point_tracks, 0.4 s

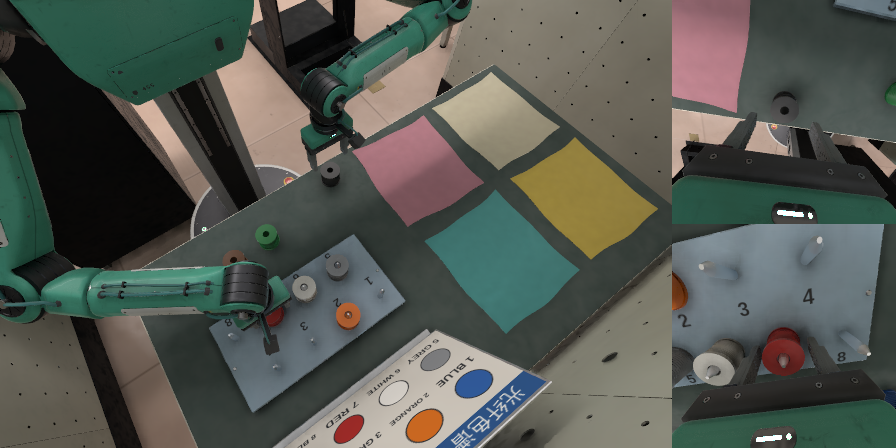R -144 195 765, 3 43 90, -82 52 -22, 67. L -17 -165 863, 2 42 91, -83 52 -22, 78. Base. Camera 1610, -2 -42 -91
0: (256.8, 299.4, 0.656)
1: (286.3, 300.5, 0.774)
2: (251.7, 323.5, 0.755)
10: (325.8, 123.0, 0.754)
11: (311.3, 165.7, 0.852)
12: (344.4, 146.9, 0.873)
base: (0.000, 0.000, 0.000)

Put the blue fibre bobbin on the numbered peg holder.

0: (252.9, 296.2, 0.633)
1: (284.0, 297.9, 0.751)
2: (248.3, 321.5, 0.732)
10: (325.7, 123.1, 0.754)
11: (311.4, 165.8, 0.852)
12: (344.4, 146.9, 0.873)
